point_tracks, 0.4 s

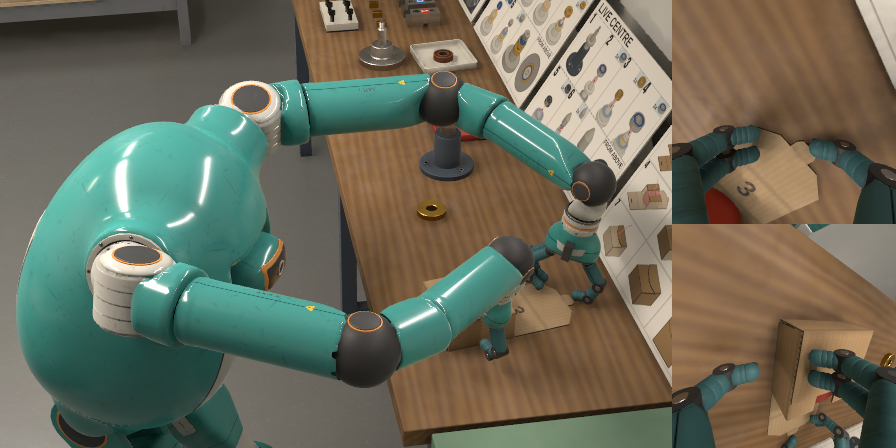R 219 167 1778, -10 49 86, -43 -81 41, 46, tips 0 -32 130, 12 31 131, -12 31 131. L 379 116 1918, -12 77 63, 88 38 -30, 47, tips 0 33 129, 12 -31 131, -12 -31 131. Base. Camera 1206, -2 -82 -57
0: (489.7, 295.4, 1.674)
1: (483.2, 346.2, 1.765)
2: (463.4, 311.0, 1.792)
3: (0.000, -0.032, 0.130)
4: (0.012, 0.031, 0.131)
5: (-0.012, 0.031, 0.131)
10: (573.9, 237.7, 1.842)
11: (574.7, 298.6, 1.908)
12: (538.2, 283.1, 1.928)
13: (0.000, 0.033, 0.129)
14: (0.012, -0.031, 0.131)
15: (-0.012, -0.031, 0.131)
base: (0.000, 0.000, 0.000)

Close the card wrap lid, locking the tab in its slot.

0: (488.1, 297.2, 1.680)
1: (482.3, 348.6, 1.769)
2: (462.2, 313.7, 1.797)
4: (0.012, 0.032, 0.134)
10: (577.9, 236.1, 1.841)
11: (577.6, 297.1, 1.907)
12: (541.7, 281.6, 1.927)
13: (0.000, 0.033, 0.130)
